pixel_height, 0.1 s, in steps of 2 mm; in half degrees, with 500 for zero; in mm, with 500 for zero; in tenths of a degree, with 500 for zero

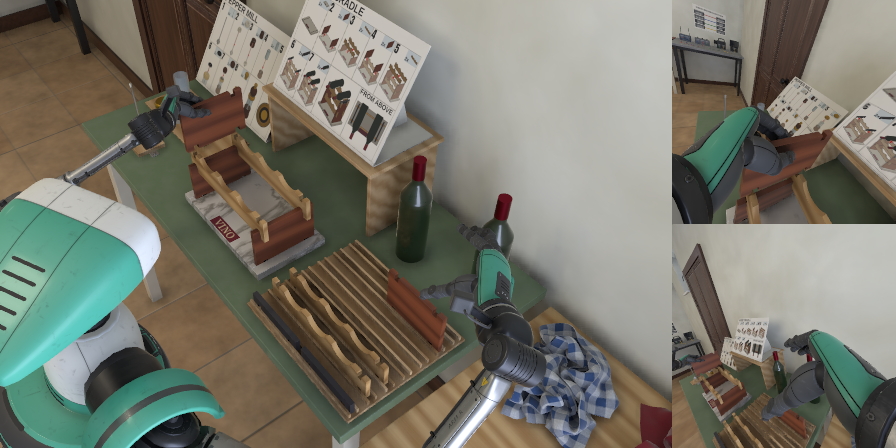R 165 773 683, -52 53 67, 54 -40 74, 96, tips 15 -12 123, 21 106 124, 4 106 125, -13 107 122, -28 104 102. L -326 967 1352, 66 55 50, 50 17 -85, 7, tips 16 -34 124, 21 -58 126, 4 -55 125, -13 -51 122, -28 -53 109. Base. Camera 2087, 0 71 70, 100 0 0

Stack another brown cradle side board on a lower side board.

R446261657t500500500 L202111555499502500493t501483494i499510496m500505497r501502499l501500499 B500500500
